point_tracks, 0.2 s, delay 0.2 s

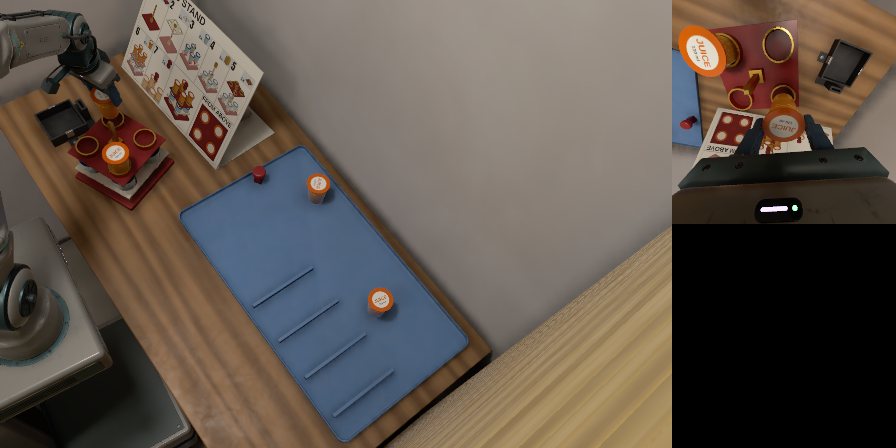R -513 -289 1346, -3 32 95, -86 -48 14, 56. Base. Camera 1330, 12 -46 -88
0: (83.9, 61.7, 1.232)
1: (117.5, 100.5, 1.340)
2: (89.7, 85.0, 1.351)
base: (0.000, 0.000, 0.000)

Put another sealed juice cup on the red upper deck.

0: (85.7, 65.5, 1.243)
1: (117.0, 102.7, 1.352)
2: (93.1, 89.3, 1.361)
